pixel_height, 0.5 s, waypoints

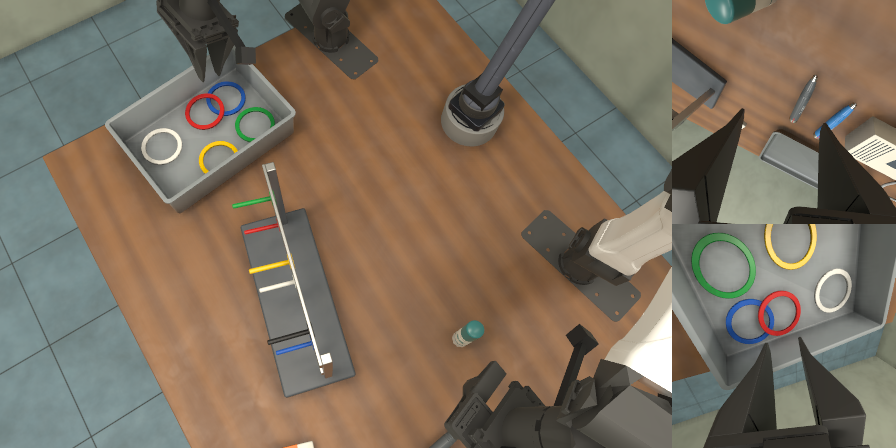R -197 736 529, -29 94 -20, -70 -35 -62, 29. L 199 717 18, -39 92 0, 64 27 -72, 75. Camera 845, 1 94 34, 100 -1 0

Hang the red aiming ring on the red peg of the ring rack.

R209081099517437513495
